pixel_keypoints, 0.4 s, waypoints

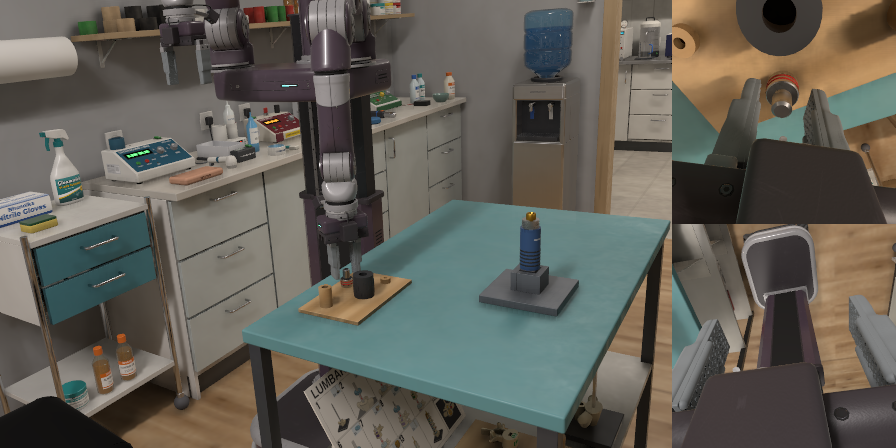R -334 -330 1441, 7 95 30, -84 -10 53, 94. L 21 97 1331, 7 95 31, -93 17 -31, 36. Base. Camera 537, -7 -95 -30

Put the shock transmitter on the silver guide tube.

R345200500371282500336283500 L505486501504568505513565496 B500500499
